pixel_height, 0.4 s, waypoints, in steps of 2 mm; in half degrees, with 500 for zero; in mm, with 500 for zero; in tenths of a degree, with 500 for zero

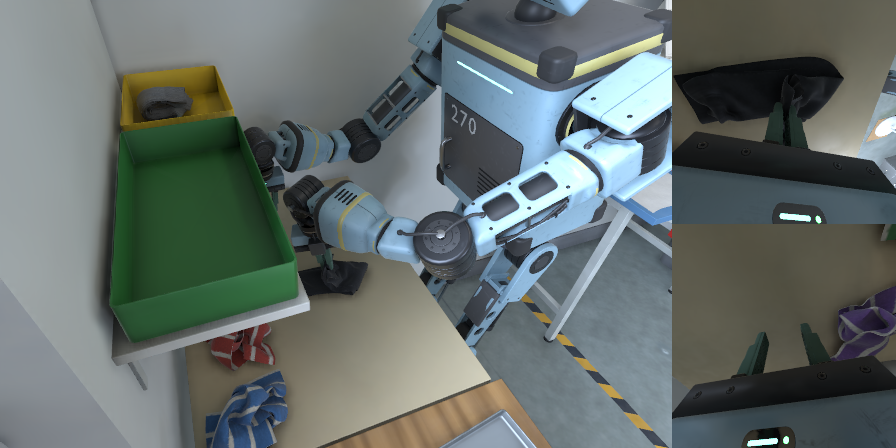R -188 703 888, -2 100 7, -93 0 -36, 46. L -12 708 680, 21 98 1, 98 -21 -1, 5. Base. Camera 1553, 1 65 76, 100 -1 0

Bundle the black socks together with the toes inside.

R264208425 L321268412499492498497 B500500500
